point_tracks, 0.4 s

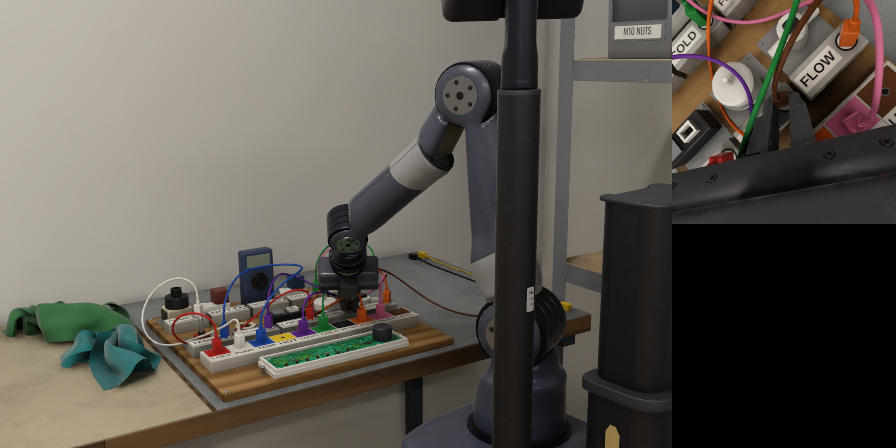R 26 155 1557, 3 66 75, 100 -2 -2, 13. Base. Camera 547, -3 -98 -22
0: (347.2, 264.2, 1.467)
1: (340.1, 302.2, 1.557)
2: (356.8, 301.8, 1.557)
base: (0.000, 0.000, 0.000)

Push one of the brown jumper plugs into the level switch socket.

0: (346.7, 263.3, 1.468)
1: (335.8, 302.1, 1.557)
2: (360.1, 301.5, 1.556)
